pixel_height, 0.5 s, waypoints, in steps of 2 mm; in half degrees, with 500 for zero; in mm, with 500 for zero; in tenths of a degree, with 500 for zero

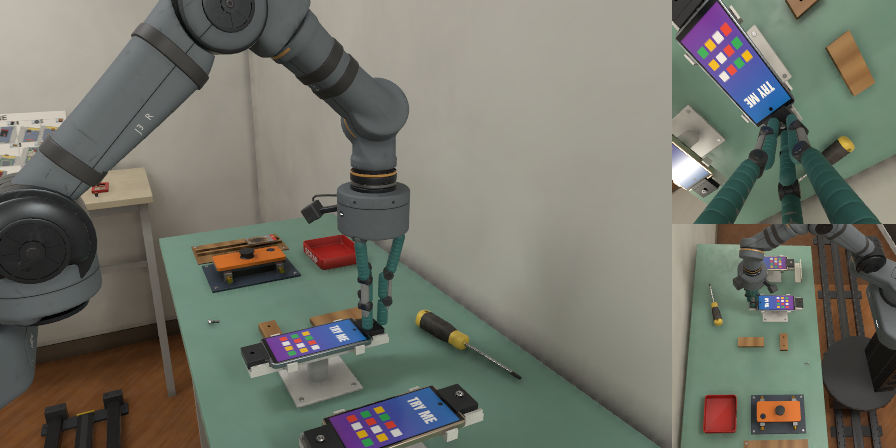R 47 373 658, 0 100 -1, -47 0 88, 14. Base. Camera 1307, -1 33 95, 100 2 0

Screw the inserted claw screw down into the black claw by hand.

R370317466500363501501 B500500500
